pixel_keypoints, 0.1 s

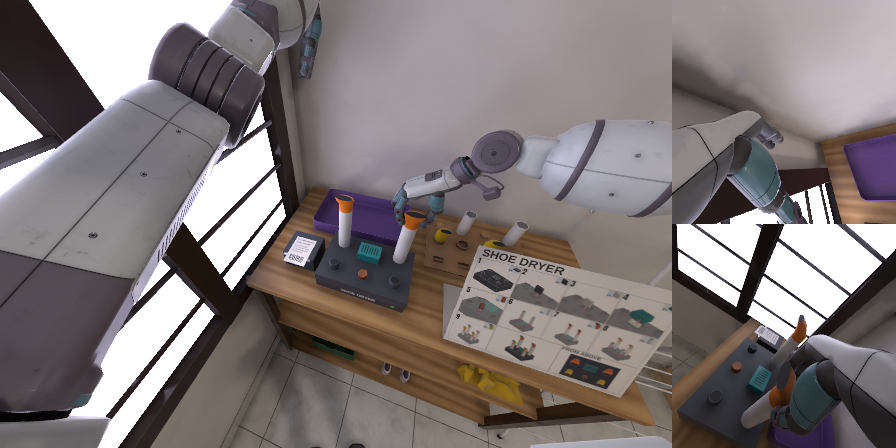R 218 -13 637, 1 69 73, -93 -26 25, 36, tips 22 28 153, 34 85 154, 9 85 155. L -90 -454 664, -21 85 48, 9 51 -86, 119, tips 21 14 152, 30 -130 154, 6 -130 154. Base. Camera 712, 0 -69 -72

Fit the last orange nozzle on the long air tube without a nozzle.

R587441500587496498564488502t500499500i500501500m500501500 L475193500t500500500 B500500500
